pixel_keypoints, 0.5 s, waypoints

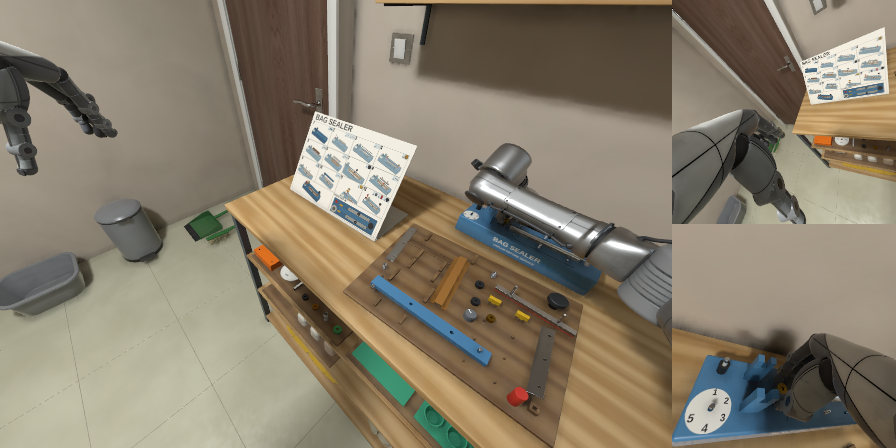R 495 -14 766, 4 75 66, 96 -21 18, 11, tips 16 35 134, 26 62 135, 6 63 135, -12 47 60. L -373 -112 372, 0 76 65, -6 64 -76, 104, tips 9 10 133, 25 -112 135, 6 -113 135, -11 -113 131. Base. Camera 569, 0 -76 -65

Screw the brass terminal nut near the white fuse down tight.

R687440495667497487669485510t499497500i500506500m500505500r500498504 L168227497196412498269357498 B500500500
